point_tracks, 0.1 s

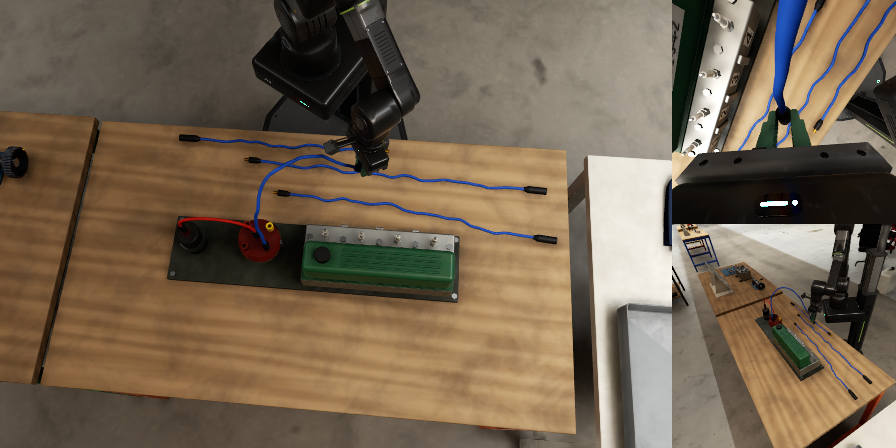R 62 -131 1380, -6 37 93, -43 -85 31, 16. Base. Camera 1434, -4 -32 -95
0: (367.6, 140.4, 1.268)
1: (365.4, 172.7, 1.374)
2: (358.4, 159.8, 1.385)
base: (0.000, 0.000, 0.000)

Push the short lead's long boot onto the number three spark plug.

0: (377.2, 142.5, 1.262)
1: (365.8, 177.0, 1.362)
2: (360.4, 170.4, 1.368)
